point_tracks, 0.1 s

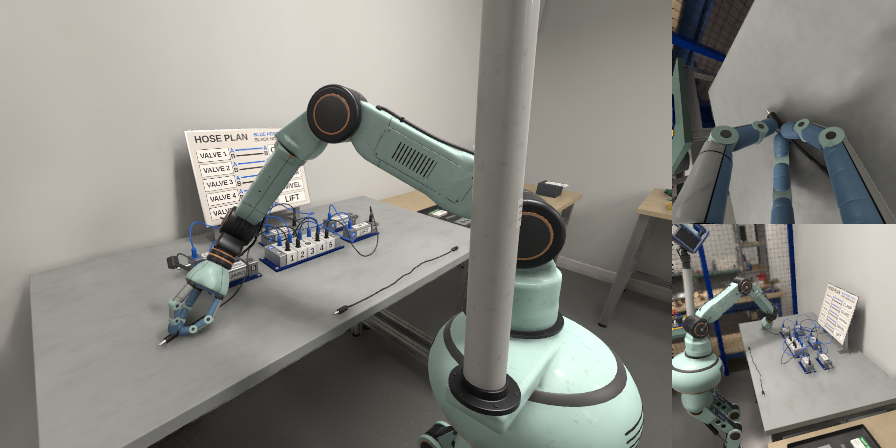R -324 220 684, -39 86 -34, 32 47 82, 6, tips 0 -18 146, 8 1 142, -7 0 143. Base. Camera 1321, 3 -93 -36
0: (209.9, 275.8, 0.724)
1: (175.6, 326.8, 0.673)
2: (184.3, 329.3, 0.694)
3: (0.000, -0.018, 0.146)
4: (0.008, 0.001, 0.142)
5: (-0.007, 0.000, 0.143)
base: (0.000, 0.000, 0.000)

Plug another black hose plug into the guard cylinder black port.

0: (206.5, 261.7, 0.708)
1: (174.1, 314.0, 0.663)
2: (181.3, 315.9, 0.680)
4: (-0.001, -0.001, 0.138)
5: (0.000, -0.001, 0.139)
